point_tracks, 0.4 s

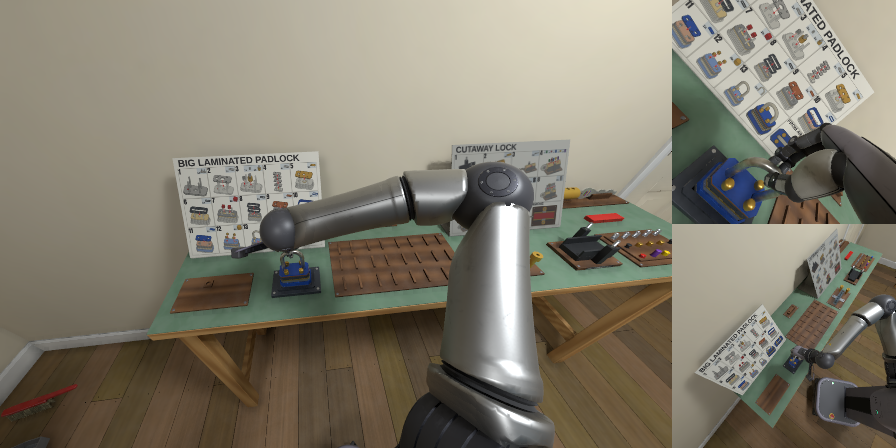R -112 67 561, -2 71 71, -9 -70 70, 5, tips 12 31 105, 20 48 106, 5 49 105, -8 36 47. Base. Head -32 40. Camera 542, 0 -77 -64
0: (282.4, 214.3, 0.476)
1: (289.3, 254.3, 0.552)
2: (289.8, 246.1, 0.570)
3: (0.012, 0.031, 0.105)
4: (0.020, 0.048, 0.106)
5: (0.005, 0.049, 0.105)
6: (-0.008, 0.036, 0.047)
base: (0.000, 0.000, 0.000)
head: (-0.559, 0.697)

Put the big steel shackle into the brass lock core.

0: (283.4, 218.8, 0.484)
1: (290.1, 256.7, 0.562)
2: (290.5, 250.3, 0.576)
3: (0.014, 0.044, 0.101)
4: (0.018, 0.040, 0.103)
5: (0.005, 0.043, 0.103)
head: (-0.556, 0.697)
